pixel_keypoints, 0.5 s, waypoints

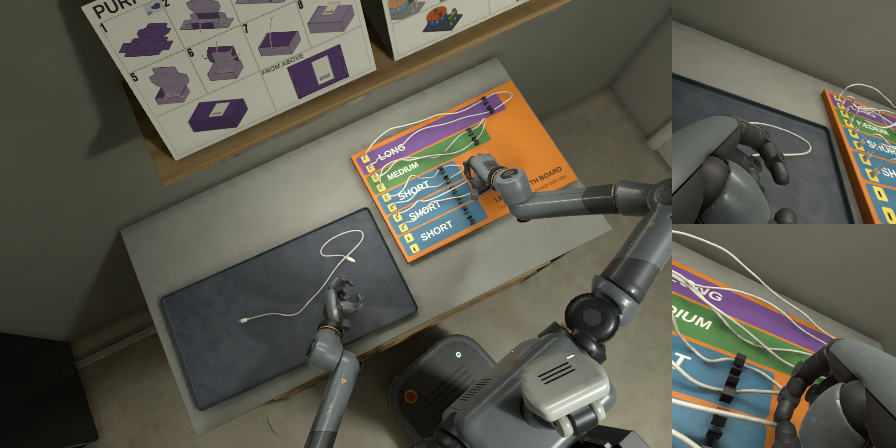R 387 -130 1528, -8 31 95, -20 -94 29, 0, tips 18 38 108, 24 50 109, 6 44 66, -13 40 59. L 58 176 1433, 75 -28 59, 59 68 -44, 10, tips 17 -28 107, 26 -64 109, 6 -44 75, -13 -40 67. Base. Camera 1508, -5 -29 -96

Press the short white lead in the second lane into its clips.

R648406508635437508633428508t501508496i500492495m500501497r500502497 L486621500525604499516588501t500500500i500500500m500500499r500500500 B500500500
